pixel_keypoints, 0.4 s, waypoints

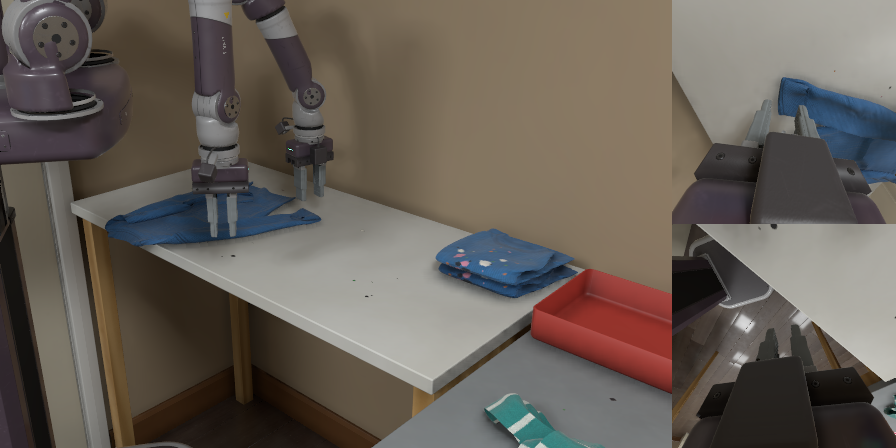R -200 7 1305, -1 93 38, 99 -4 11, 22. L -58 -70 1634, 0 92 38, -82 22 -53, 36. Base. Camera 624, 0 -92 -38

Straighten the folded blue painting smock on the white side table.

L470403510460483510481475510 B500500500
